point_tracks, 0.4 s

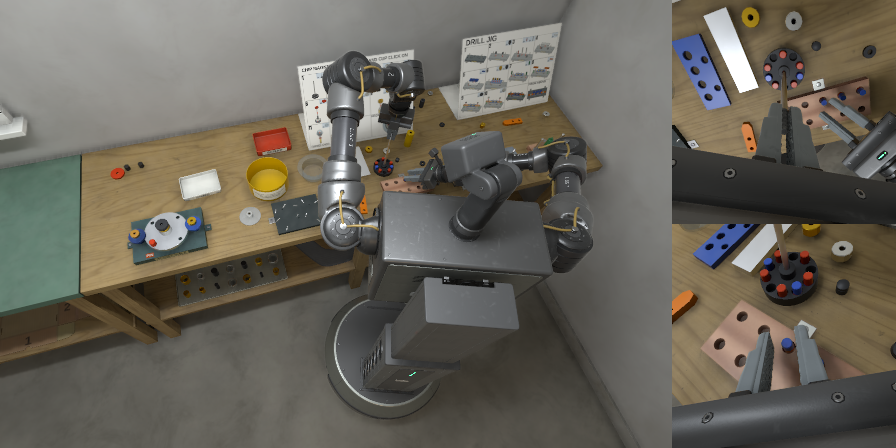R 277 -183 1466, -70 -3 71, 48 -76 44, 23. L 195 -311 1369, -4 47 88, 97 23 -7, 7. Base. Camera 1244, 4 -48 -88
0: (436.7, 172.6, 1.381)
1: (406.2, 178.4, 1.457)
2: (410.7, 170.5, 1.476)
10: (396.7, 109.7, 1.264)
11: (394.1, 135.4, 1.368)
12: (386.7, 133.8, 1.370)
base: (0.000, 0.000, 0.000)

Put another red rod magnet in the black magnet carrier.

0: (434.2, 174.1, 1.394)
1: (404.3, 179.5, 1.471)
2: (408.4, 172.2, 1.488)
10: (396.6, 109.6, 1.263)
11: (393.2, 135.1, 1.368)
12: (387.6, 133.9, 1.369)
